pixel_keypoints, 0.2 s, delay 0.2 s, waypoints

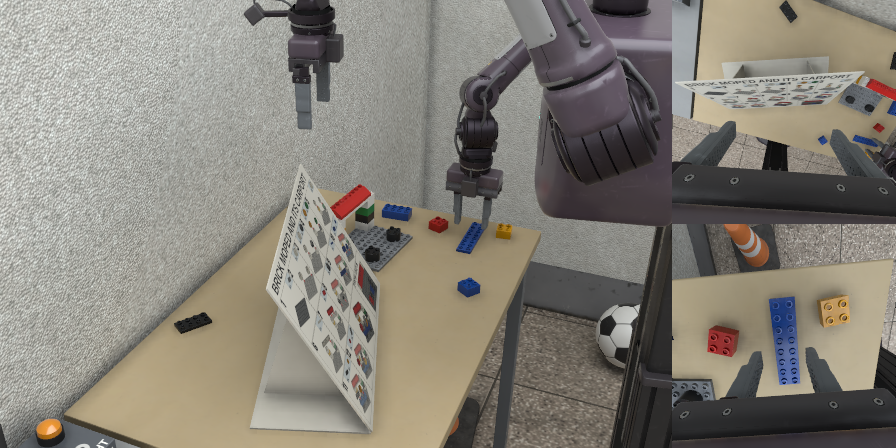R 294 -8 1771, 1 88 48, 91 19 -37, 49. L -34 -182 1272, 2 88 48, 22 -47 85, 110. Base. Camera 902, -1 -87 -48

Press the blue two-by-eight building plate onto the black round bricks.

R638423503619493503650502503 L475211500487303500467347500 B500500500
